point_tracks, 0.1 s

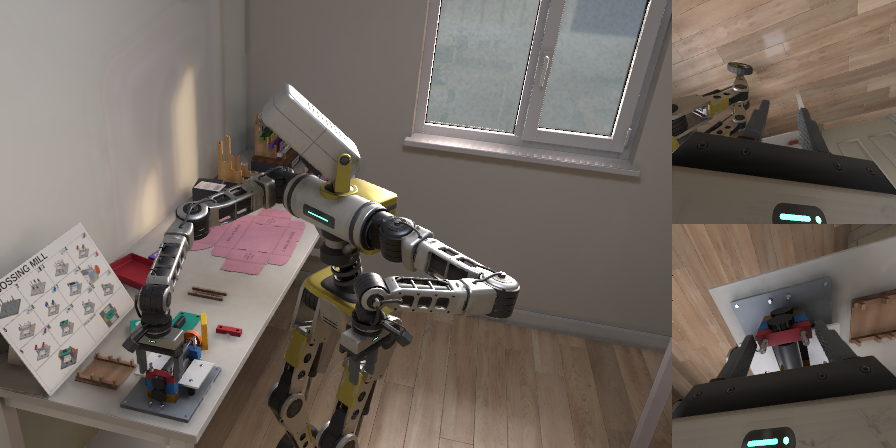R -424 357 1430, -6 90 43, -97 -16 19, 82. L 56 321 1270, -7 89 45, -69 28 -66, 40. Base. Camera 1072, 6 -90 -44
0: (156.3, 329.7, 1.379)
1: (179.1, 374.9, 1.420)
2: (140.7, 366.2, 1.440)
10: (366.2, 326.8, 1.216)
11: (351.4, 378.4, 1.250)
12: (370.1, 365.9, 1.290)
base: (0.000, 0.000, 0.000)

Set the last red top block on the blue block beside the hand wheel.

0: (155.6, 320.8, 1.368)
1: (178.6, 366.5, 1.410)
2: (139.9, 358.0, 1.429)
10: (366.1, 326.7, 1.216)
11: (351.3, 378.3, 1.250)
12: (370.0, 365.8, 1.290)
